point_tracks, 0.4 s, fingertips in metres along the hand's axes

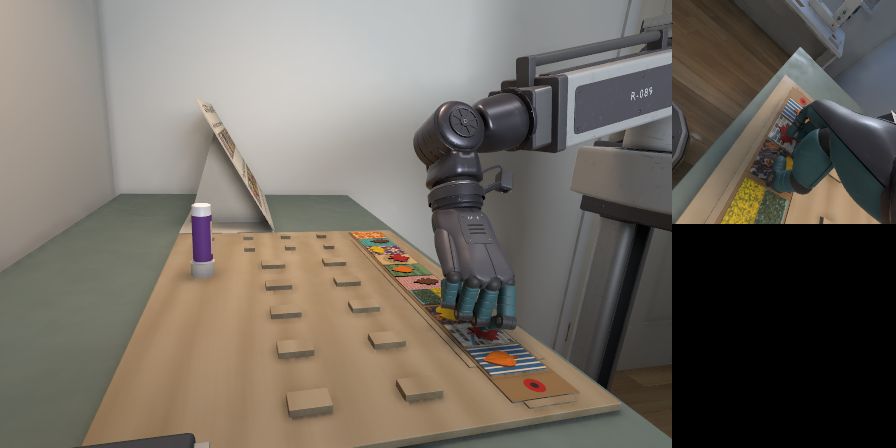R 161 118 471, -8 92 39, 21 40 -89, 16, tips 17 23 104, 17 71 103, 6 36 86, -9 31 78, -19 33 70. Base. Camera 1100, 5 -97 -26
0: (492.3, 230.6, 0.424)
1: (461.4, 312.3, 0.487)
2: (476.7, 330.7, 0.455)
3 thumb: (0.017, 0.023, 0.104)
4 index: (0.017, 0.071, 0.103)
5 middle: (0.006, 0.036, 0.086)
6 ring: (-0.009, 0.031, 0.078)
7 little: (-0.019, 0.033, 0.070)
base: (0.000, 0.000, 0.000)

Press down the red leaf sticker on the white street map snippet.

0: (492.1, 230.2, 0.425)
1: (459.2, 309.2, 0.492)
2: (478.0, 332.1, 0.453)
3 thumb: (0.017, 0.018, 0.106)
4 index: (0.015, 0.082, 0.107)
6 ring: (-0.009, 0.031, 0.077)
7 little: (-0.018, 0.033, 0.070)
